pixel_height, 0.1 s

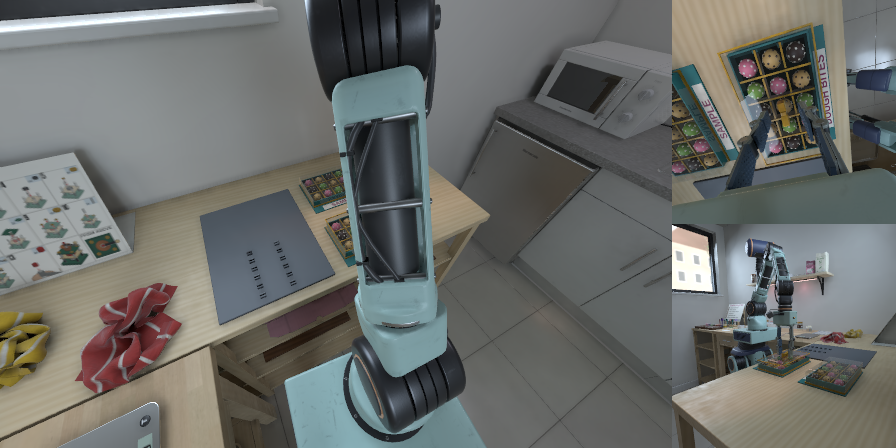R 94 555 516, 2 100 1, 45 0 -89, 50. Base. Camera 627, 0 75 66, 100 0 0

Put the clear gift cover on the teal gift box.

R366214081
